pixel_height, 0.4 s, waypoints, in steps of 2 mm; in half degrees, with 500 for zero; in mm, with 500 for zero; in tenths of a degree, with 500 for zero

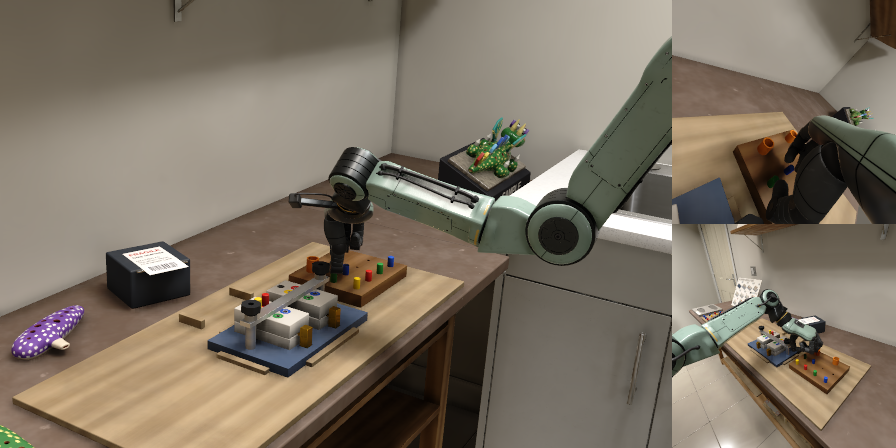R 29 607 1496, 0 100 9, -1 -9 100, 17, tips 23 31 129, 23 82 131, 8 52 89, -13 49 80. Base. Camera 1477, 2 33 94, 100 -5 0

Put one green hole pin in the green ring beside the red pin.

R335269430501501500501t500500500i500498500m500501500r500500500 B500500500
